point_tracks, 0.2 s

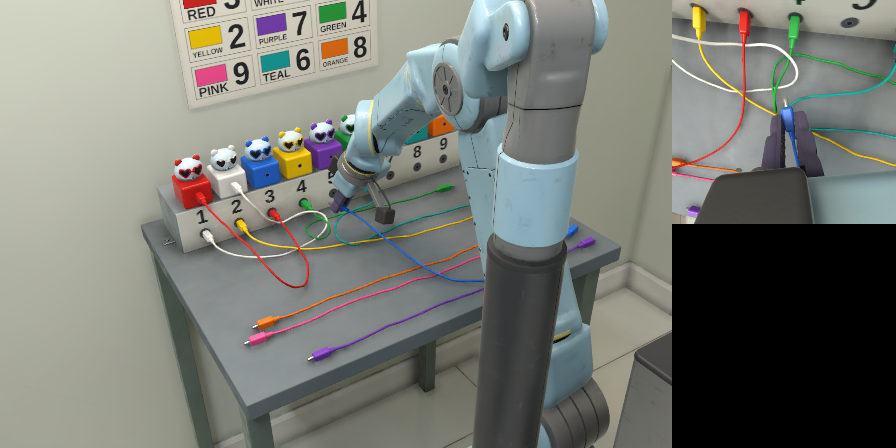R 4 -34 1169, -33 58 74, 66 -42 62, 11. Base. Camera 666, -5 -85 -52
0: (362.2, 158.3, 1.080)
1: (331.7, 206.9, 1.160)
2: (343.4, 199.9, 1.179)
base: (0.000, 0.000, 0.000)

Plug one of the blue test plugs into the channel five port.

0: (360.9, 149.8, 1.119)
1: (337.9, 193.0, 1.211)
2: (346.7, 189.4, 1.221)
